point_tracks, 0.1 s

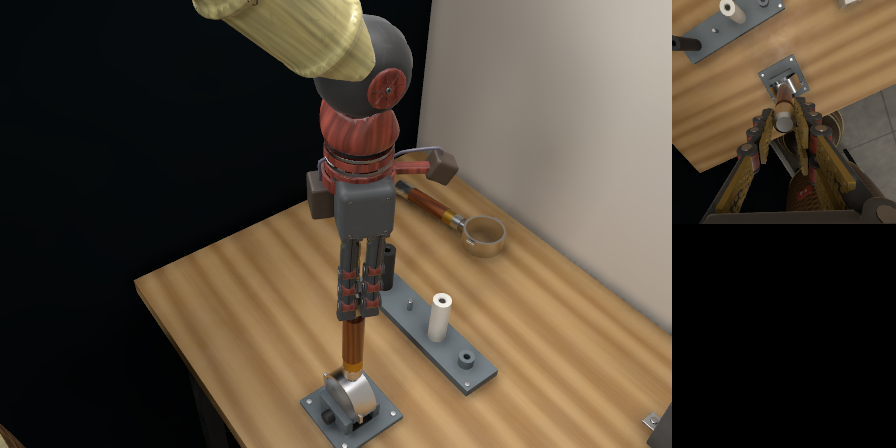R 20 74 743, 0 73 68, 19 67 -72, 24. Base. Camera 805, 0 -73 -69
0: (356.2, 208.7, 0.660)
1: (349.4, 275.4, 0.758)
2: (357.8, 305.3, 0.727)
base: (0.000, 0.000, 0.000)

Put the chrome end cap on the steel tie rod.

0: (355.9, 211.7, 0.662)
1: (352.7, 281.3, 0.756)
2: (354.0, 303.5, 0.733)
